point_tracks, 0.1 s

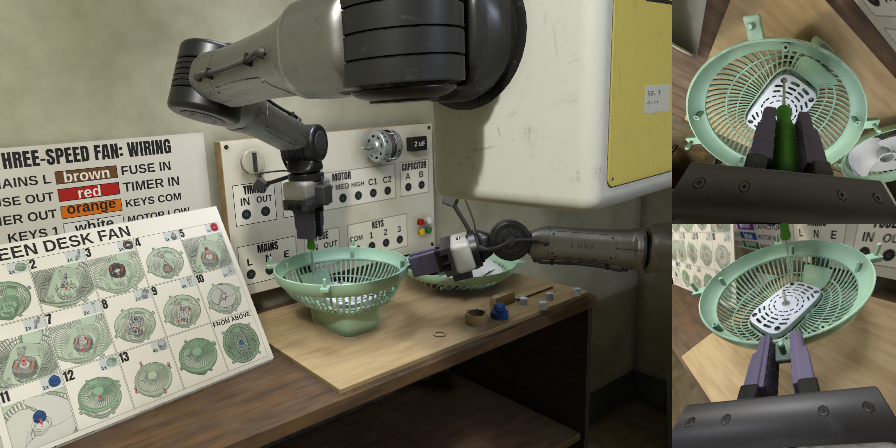R 154 76 1065, -93 28 25, 20 -21 96, 16. L -51 15 1113, 6 98 20, 50 -20 84, 19. Base. Camera 431, -6 -98 -20
0: (479.3, 246.2, 1.035)
1: (415.9, 265.8, 1.048)
2: (417.0, 260.5, 1.082)
10: (304.8, 170.1, 1.089)
11: (314.4, 228.4, 1.130)
12: (303.7, 232.7, 1.097)
base: (0.000, 0.000, 0.000)

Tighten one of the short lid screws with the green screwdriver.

0: (479.5, 246.2, 1.035)
1: (416.2, 265.3, 1.051)
2: (417.1, 261.1, 1.078)
10: (304.3, 169.7, 1.089)
11: (309.0, 228.4, 1.128)
12: (308.4, 231.8, 1.097)
